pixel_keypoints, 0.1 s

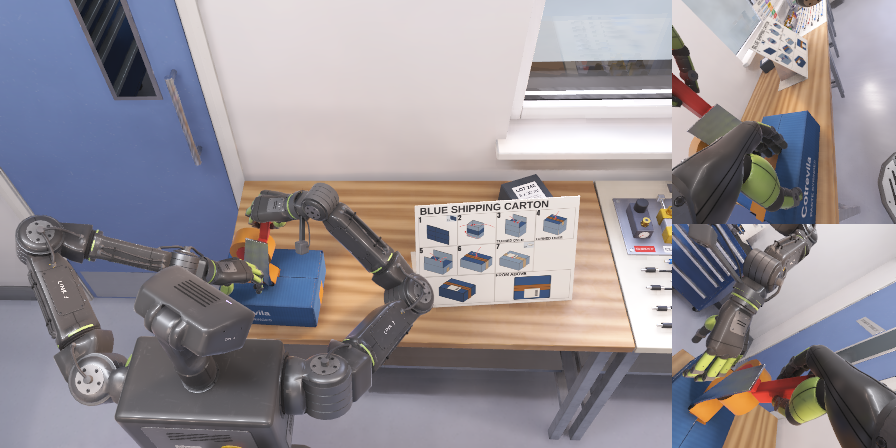R -170 1 1504, -16 28 94, -97 -20 -11, 17, tips 15 31 124, 20 63 125, 4 62 125, -13 56 121, -27 59 109. L -231 178 1563, 7 61 79, -87 43 -25, 60, tips 15 -9 124, 21 -84 125, 4 -84 126, -12 -85 122, -27 -87 109. Base. Camera 2331, -7 -61 -79

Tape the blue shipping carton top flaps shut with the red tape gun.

R428477503436502502427501504t504520493i500485495m500492497r500500500l500500500 L398565500392616500423592501t501500500i500500500m500500500r500500500l500501500 B500500500
